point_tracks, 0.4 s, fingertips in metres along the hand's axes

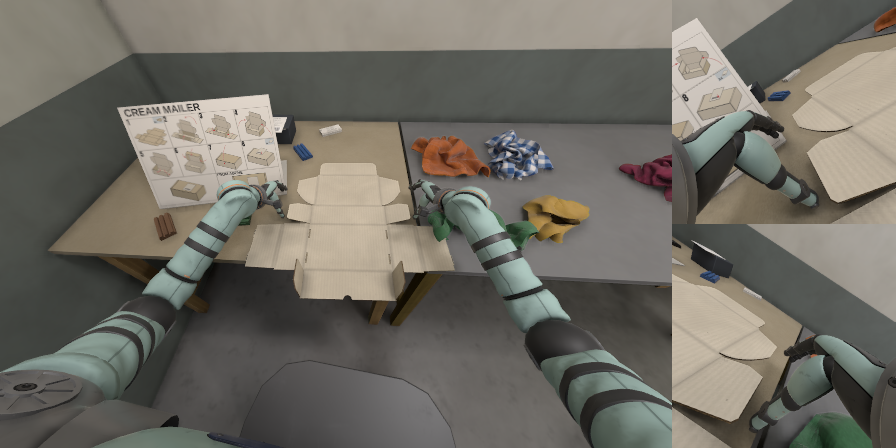R 241 -70 692, -24 34 91, 3 -93 36, 81, tips 13 -11 103, 18 89 104, 3 89 106. L -168 -72 712, 31 41 86, 5 89 -45, 81, tips 13 11 103, 18 -89 104, 3 -89 105. Base. Head 10 44. Camera 552, -3 -60 -80
0: (438.7, 180.5, 0.583)
1: (414.4, 215.4, 0.673)
2: (411.5, 186.2, 0.710)
3 thumb: (0.013, -0.011, 0.103)
4 index: (0.018, 0.089, 0.104)
5 middle: (0.003, 0.089, 0.106)
10: (259.6, 178.3, 0.610)
11: (281.1, 214.2, 0.690)
12: (283.0, 187.3, 0.735)
13 thumb: (0.013, 0.011, 0.103)
14 index: (0.018, -0.089, 0.104)
15 middle: (0.003, -0.089, 0.105)
base: (0.000, 0.000, 0.000)
head: (0.174, 0.767)

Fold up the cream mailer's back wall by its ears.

0: (427.0, 178.2, 0.578)
1: (403.9, 213.8, 0.668)
2: (401.1, 184.4, 0.704)
10: (270.4, 176.3, 0.602)
11: (291.5, 212.5, 0.683)
12: (292.8, 185.4, 0.727)
15 middle: (0.003, -0.089, 0.106)
